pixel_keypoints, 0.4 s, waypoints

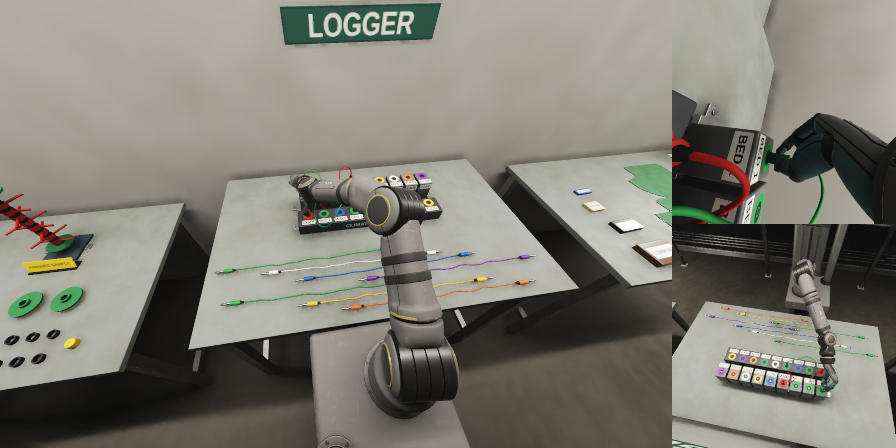R -121 -149 877, 26 -6 96, -85 -49 20, 0, tips 7 33 103, 13 51 105, 6 38 52. Base. Camera 1546, 0 -64 -77

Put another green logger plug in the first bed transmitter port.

R454434501472443499465438503t502497500i500503500m500500500 B500500500
